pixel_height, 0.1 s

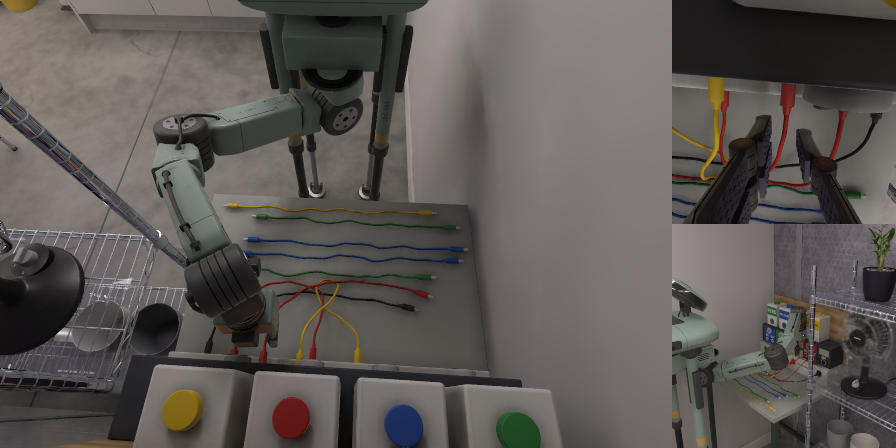R -141 648 111, 0 100 -8, -100 0 -2, 22. Base. Camera 802, -2 89 45, 100 2 0

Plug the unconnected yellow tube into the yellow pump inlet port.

R275302163501481500500
